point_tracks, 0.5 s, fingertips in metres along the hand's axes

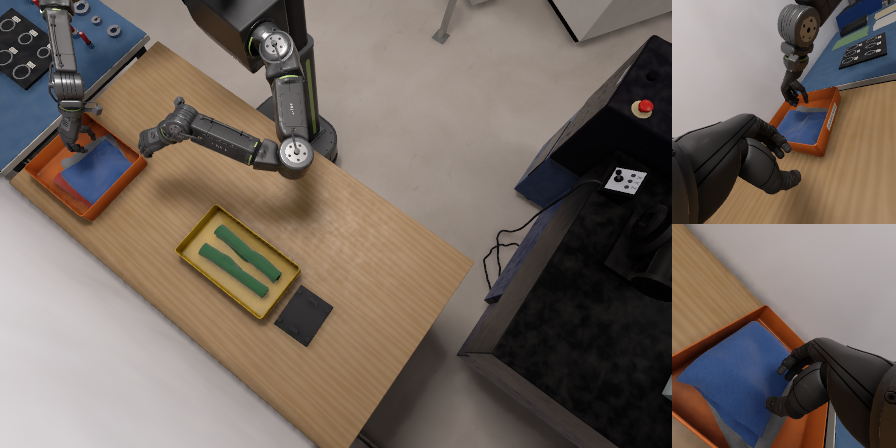R -760 -247 1284, 4 24 97, -55 81 -18, 30, tips 13 18 105, 18 61 105, 3 61 105, -11 61 103, -23 63 92. L -517 -230 1211, -20 14 97, 96 -15 22, 25, tips 13 -21 104, 17 -58 105, 3 -58 105, -10 -58 102, -23 -60 91. Base. Camera 2095, 0 -28 -96
0: (60.7, 124.2, 1.167)
1: (92.4, 136.2, 1.288)
2: (81.6, 149.0, 1.279)
3 thumb: (0.013, 0.018, 0.105)
4 index: (0.018, 0.061, 0.105)
5 middle: (0.003, 0.061, 0.105)
6 ring: (-0.011, 0.061, 0.103)
7 little: (-0.023, 0.063, 0.092)
10: (146.4, 128.2, 1.095)
11: (164.3, 142.5, 1.216)
12: (148.0, 144.2, 1.206)
13 thumb: (0.013, -0.021, 0.104)
14 index: (0.017, -0.058, 0.105)
15 middle: (0.003, -0.058, 0.105)
16 ring: (-0.010, -0.058, 0.102)
17 little: (-0.023, -0.060, 0.091)
base: (0.000, 0.000, 0.000)

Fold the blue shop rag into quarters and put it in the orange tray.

0: (60.8, 124.2, 1.167)
1: (92.5, 136.1, 1.288)
2: (81.6, 149.0, 1.279)
3 thumb: (0.012, 0.017, 0.104)
7 little: (-0.023, 0.062, 0.092)
10: (133.9, 121.0, 1.100)
11: (153.5, 135.8, 1.221)
12: (137.0, 136.2, 1.212)
13 thumb: (0.013, -0.020, 0.104)
base: (0.000, 0.000, 0.075)
